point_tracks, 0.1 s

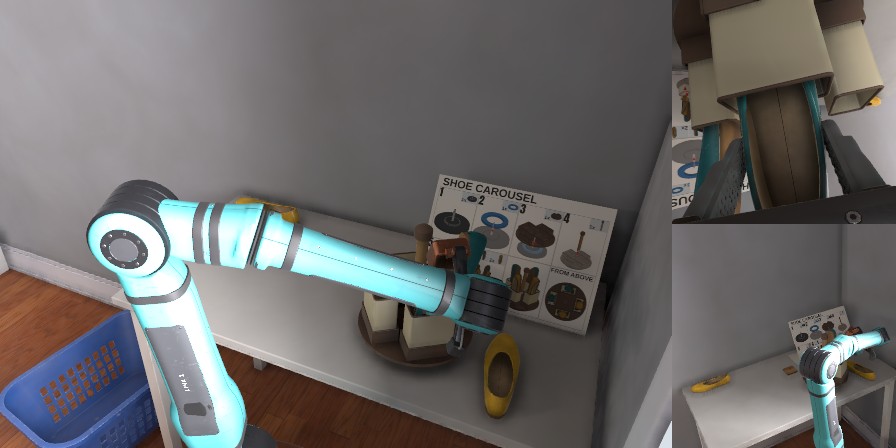R 202 143 1121, -14 6 99, -99 9 -14, 60. Camera 925, 0 -85 -53
0: (457.4, 298.5, 1.002)
1: (455.4, 292.3, 1.127)
2: (416.9, 296.6, 1.115)

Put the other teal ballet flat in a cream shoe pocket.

0: (457.9, 298.6, 1.002)
1: (459.2, 292.1, 1.128)
2: (413.2, 297.0, 1.114)
